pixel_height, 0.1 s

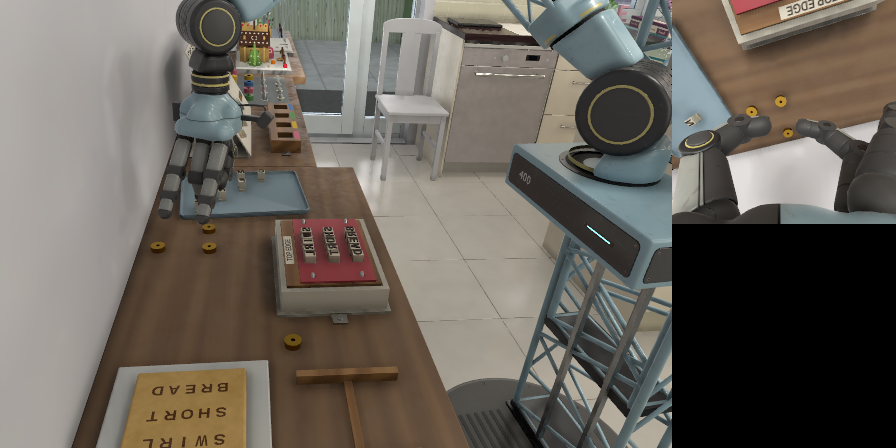R -186 420 850, 0 100 -5, -17 -5 -98, 29, tips 0 -28 158, 30 125 157, 0 25 160, -30 125 156. Base. Camera 545, 3 48 87, 100 -7 0

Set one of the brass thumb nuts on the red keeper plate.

R208200105501492501499t500501500i500501500m500500500r500500500 B500500500
